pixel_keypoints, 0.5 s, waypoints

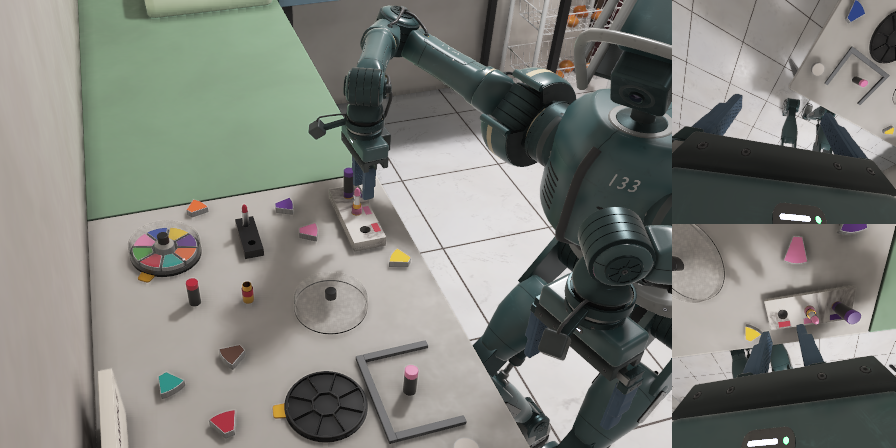R 51 -71 1347, 1 76 65, -35 -60 71, 36. L 273 182 841, 0 77 64, -53 -54 65, 110. Base. Camera 938, 0 -77 -64

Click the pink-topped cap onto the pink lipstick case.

R553479389557578394544545397 L756625500 B500500500
